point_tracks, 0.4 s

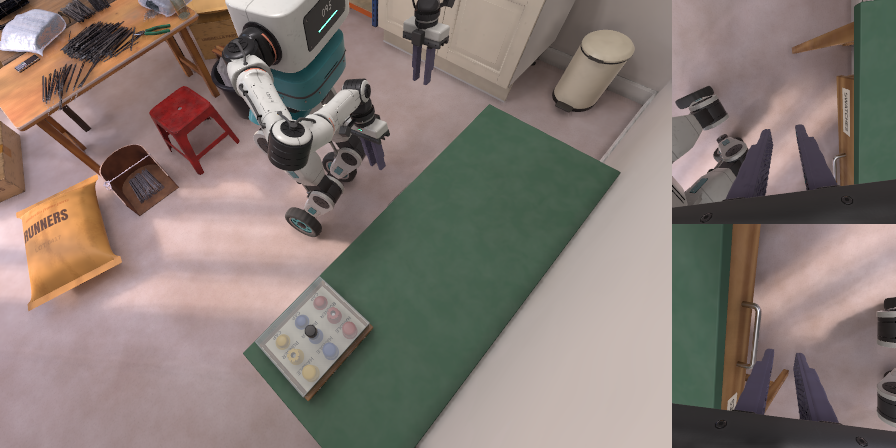R 131 -193 1092, 30 59 75, -66 -44 61, 27. L 274 -468 1100, 12 59 80, 70 52 -49, 31. Base. Camera 1702, -10 -45 -89
0: (367.5, 132.3, 1.003)
1: (381.8, 164.6, 1.078)
2: (371.0, 159.8, 1.107)
10: (423.9, 38.7, 1.004)
11: (427.3, 79.3, 1.088)
12: (414.2, 74.3, 1.113)
base: (0.000, 0.000, 0.000)

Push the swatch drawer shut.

0: (361.2, 122.3, 0.979)
1: (374.8, 156.0, 1.058)
2: (363.9, 150.8, 1.085)
10: (423.9, 38.6, 1.004)
11: (427.3, 79.3, 1.088)
12: (414.2, 74.3, 1.113)
